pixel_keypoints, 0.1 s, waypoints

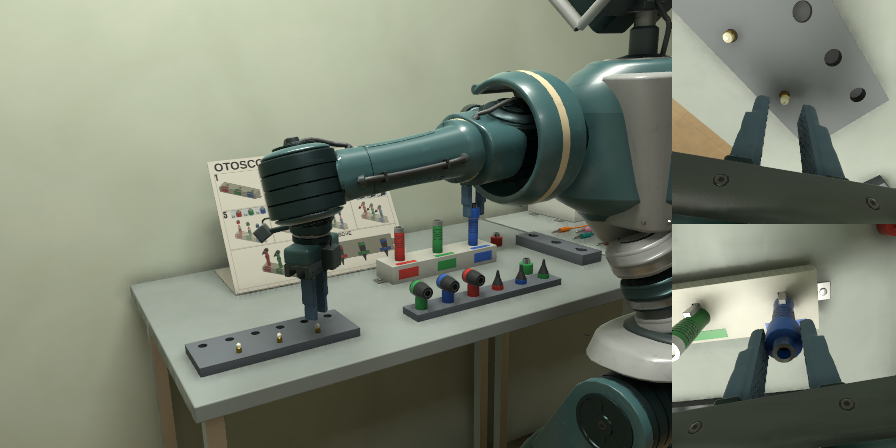R 314 -31 1395, 4 97 25, 85 -17 50, 28. L -33 143 1030, 5 97 25, 43 -25 87, 26. Base. Camera 1248, -5 -97 -24

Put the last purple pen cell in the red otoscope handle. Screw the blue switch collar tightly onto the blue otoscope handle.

R636401500627478511644478489 L475523501485618500473632500 B500500500
